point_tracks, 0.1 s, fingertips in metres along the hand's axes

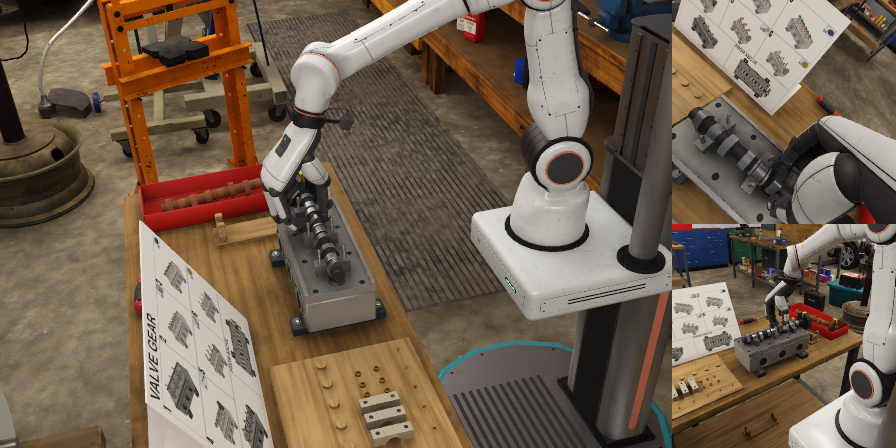R -44 -10 1482, 36 73 59, -85 51 -10, 19, tips 22 46 176, 33 90 178, 8 83 177, -14 60 80, -31 60 72. Base. Camera 958, -5 -83 -56
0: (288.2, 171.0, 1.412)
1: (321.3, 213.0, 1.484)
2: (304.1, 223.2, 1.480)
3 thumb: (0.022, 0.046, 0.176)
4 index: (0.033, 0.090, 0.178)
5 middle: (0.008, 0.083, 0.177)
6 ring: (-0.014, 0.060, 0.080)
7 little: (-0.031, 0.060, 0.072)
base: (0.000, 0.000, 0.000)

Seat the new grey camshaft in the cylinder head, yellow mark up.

0: (288.4, 170.8, 1.412)
1: (319.9, 213.7, 1.484)
2: (305.6, 222.2, 1.481)
3 thumb: (0.021, 0.046, 0.176)
4 index: (0.034, 0.089, 0.178)
6 ring: (-0.015, 0.060, 0.079)
